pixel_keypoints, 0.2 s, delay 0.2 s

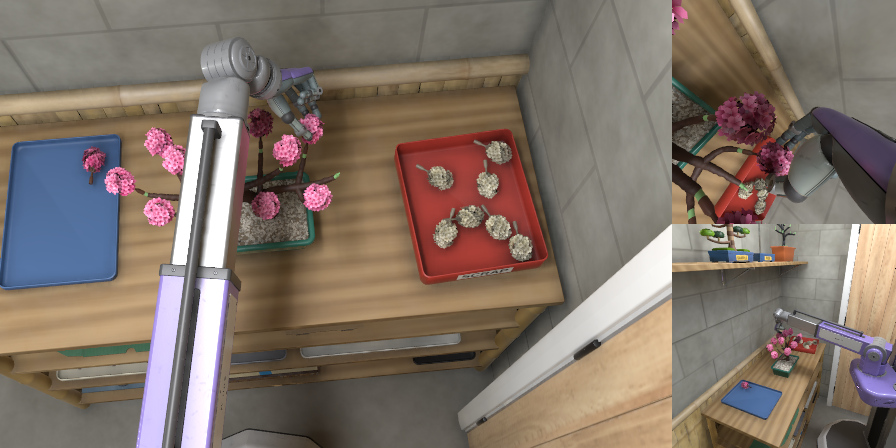R -47 -180 1224, 54 66 52, 16 -69 71, 42, tips 14 15 122, 24 72 123, 7 73 124, -8 29 64, -17 31 56. Base. Camera 2053, 0 -39 -92

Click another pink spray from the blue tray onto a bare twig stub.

R431257491467356488475319495t500495499i500510499m499508499r500500505l500499505 B500500500
